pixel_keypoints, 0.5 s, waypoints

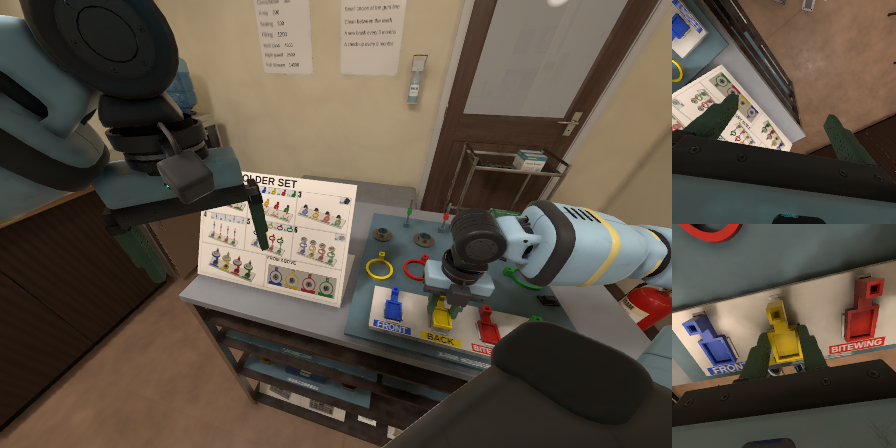R 232 188 490, 1 81 58, 97 14 -21, 35. L -154 37 282, 0 81 59, -89 27 -36, 110. Base. Camera 1357, 0 -81 -59

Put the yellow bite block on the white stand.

R620578518592628514614636518 L337404501317569500429520500 B501500500
